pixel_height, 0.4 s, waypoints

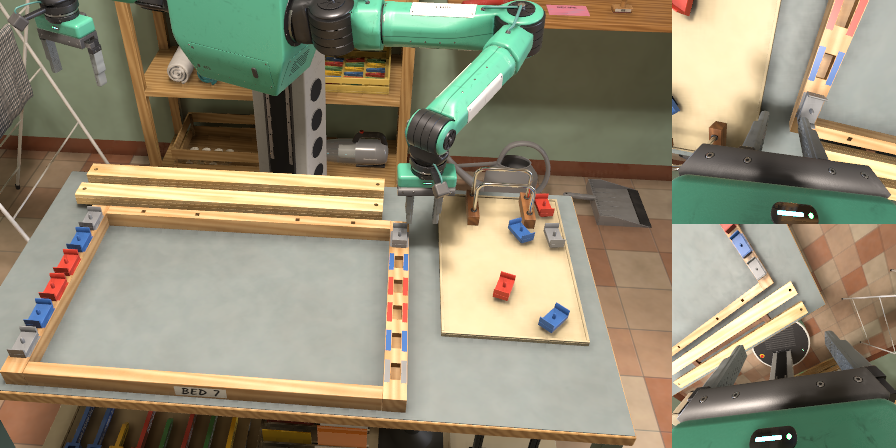R -527 691 1277, 0 100 0, -89 0 46, 110. L 172 920 1089, 0 100 3, -100 0 2, 42. Base. Camera 1012, 0 65 76, 100 0 0

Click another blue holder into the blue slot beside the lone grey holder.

R077071321 L492209094514471502503 B500500500
